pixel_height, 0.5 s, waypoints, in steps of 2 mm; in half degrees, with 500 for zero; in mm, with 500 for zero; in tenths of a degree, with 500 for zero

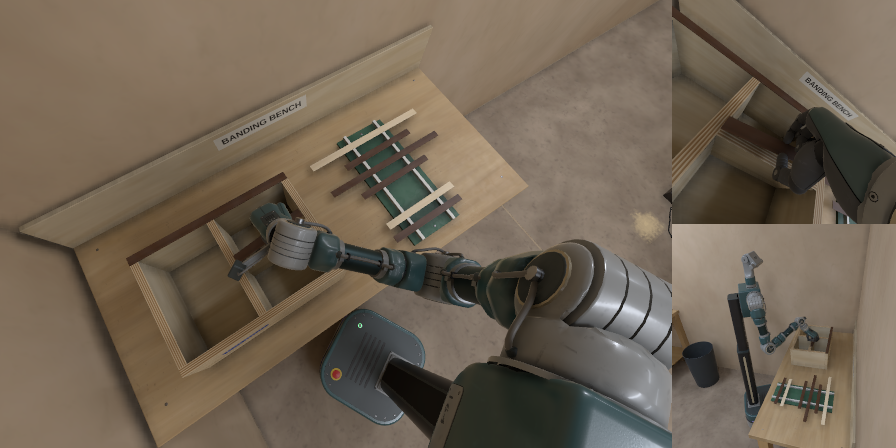R -126 688 202, -2 100 -3, -56 1 83, 8, tips 17 31 107, 18 62 108, 6 45 64, -10 43 57, -22 41 51. Base. Camera 1645, 4 95 32, 100 -4 0

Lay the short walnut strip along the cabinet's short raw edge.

R273237477494505510492t500505497i501495498m500500500r500500500l500500500 B500500500
